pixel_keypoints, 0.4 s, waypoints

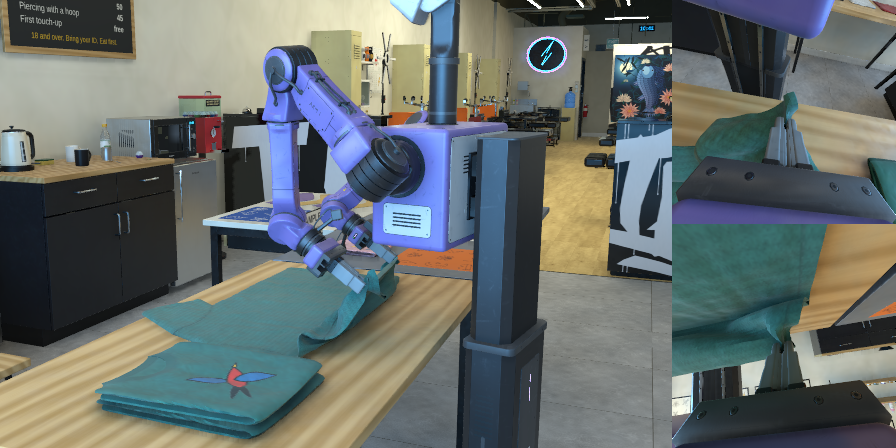R 153 92 2059, 75 62 -21, 39 -17 91, 4. L 50 130 1580, 75 62 -21, -39 16 -91, 4. Base. Camera 1346, 0 -98 -18

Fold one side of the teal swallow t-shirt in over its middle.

R521508500551549498555545502 L485545501531586496535582496 B500500500
